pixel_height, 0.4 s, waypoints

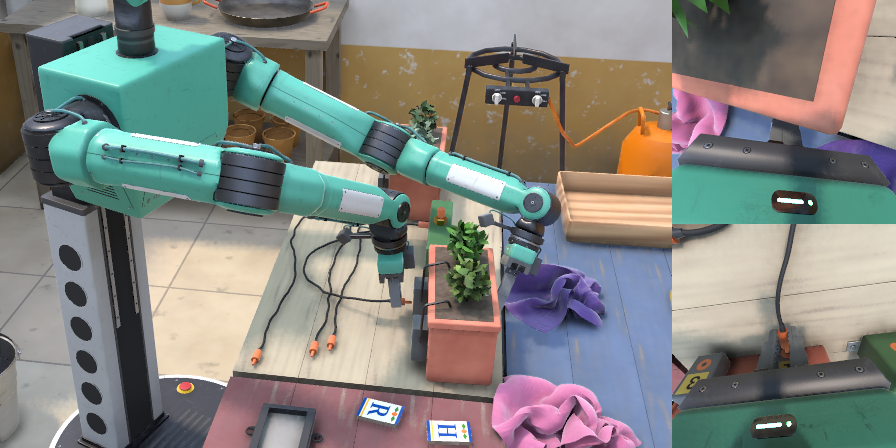R 129 1017 1484, 13 99 -1, 9 -1 100, 13. L 333 1017 1470, -38 82 -43, 8 49 87, 0. Base. Camera 1066, 0 50 87, 100 -1 0

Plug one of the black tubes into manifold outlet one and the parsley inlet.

R401298050500500500487 L495302050 B500500500
